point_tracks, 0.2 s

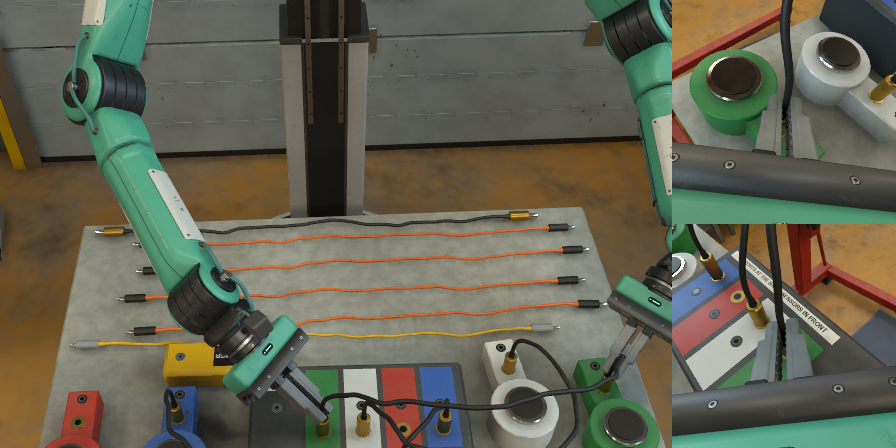R -22 242 1103, 71 70 7, -54 61 -57, 5. L 393 203 1200, -56 82 -4, -74 -49 46, 5. Base. Camera 1108, 0 -68 -73
0: (251.8, 345.7, 1.094)
1: (323.5, 402.2, 1.110)
2: (312.6, 416.6, 1.096)
10: (659.4, 296.5, 1.205)
11: (604.9, 361.8, 1.205)
12: (621.0, 371.9, 1.194)
base: (0.000, 0.000, 0.000)

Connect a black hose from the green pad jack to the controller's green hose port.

0: (251.9, 345.2, 1.094)
1: (326.9, 397.3, 1.115)
2: (309.2, 420.8, 1.091)
10: (659.6, 296.1, 1.204)
11: (600.2, 358.4, 1.208)
12: (626.4, 374.8, 1.189)
